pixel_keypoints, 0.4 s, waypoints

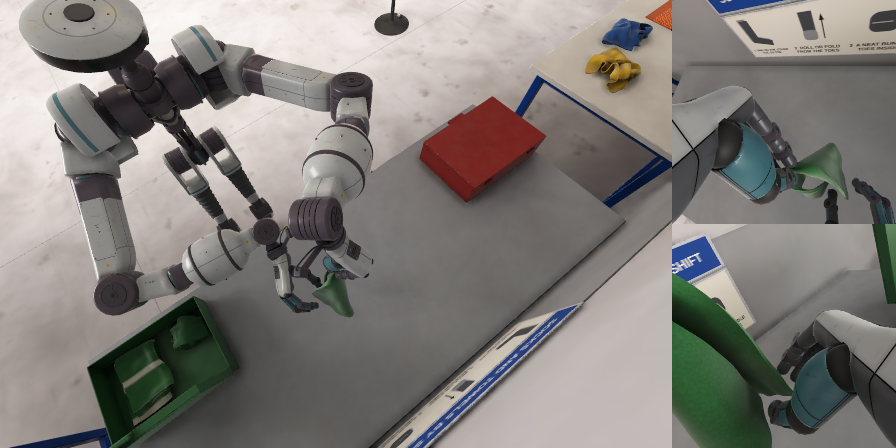R -64 223 1003, 78 47 40, -33 87 -37, 38, tips 22 30 152, 30 88 154, 6 88 154. L 10 120 814, -26 34 90, -94 -29 -16, 0, tips 20 -39 152, 30 -59 154, 5 -56 153. Base. Camera 1988, -7 -42 -90

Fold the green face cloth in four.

R450584505486591507478623503t500497501i500501501m500501501 L518551500499567500507570500t504471489i499519490m502506497 B500500500
